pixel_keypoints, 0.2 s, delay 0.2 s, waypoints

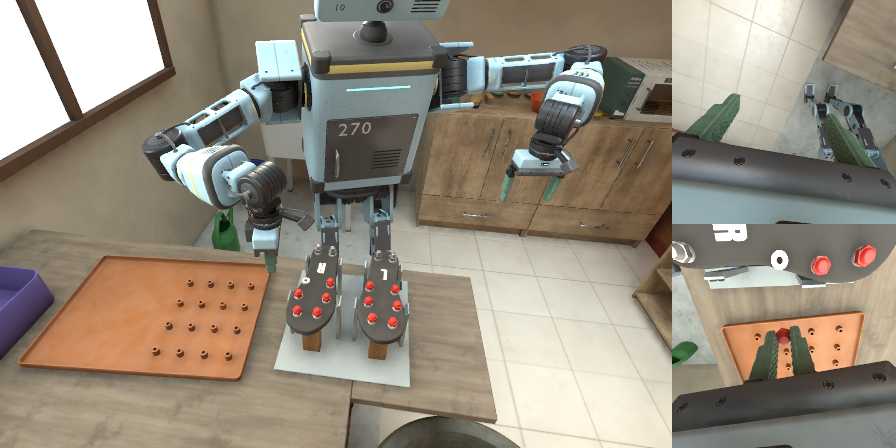R -144 88 825, -3 78 62, 5 63 -78, 16. L 483 -70 937, -1 78 62, -100 0 0, 100. Base. Camera 768, 1 -78 -62

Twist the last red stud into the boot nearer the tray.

R442495497445553490447563505 L704394500664457499711459500 B500500500
